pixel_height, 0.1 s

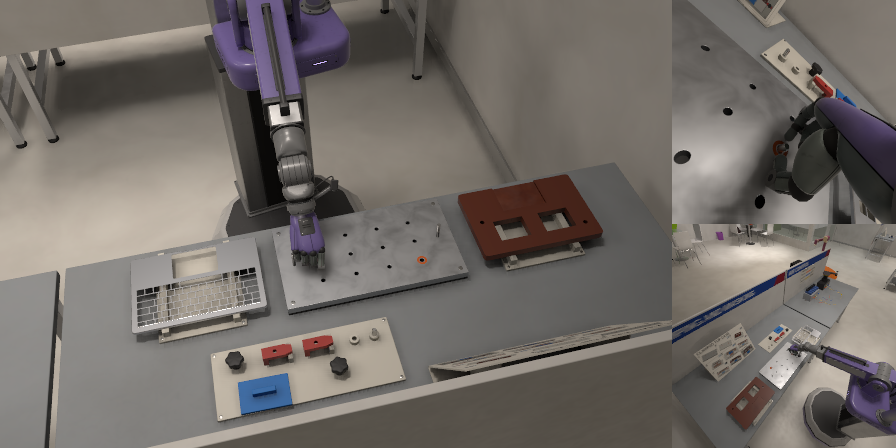R -98 1259 953, 0 100 0, 21 0 -98, 6, tips 18 29 104, 18 66 105, 7 34 82, -8 31 77, -18 32 69. Base. Camera 1283, -3 76 65, 100 4 0

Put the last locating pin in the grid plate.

R316259026500500500501t500500500i500501500m500501503r500500501l500501502
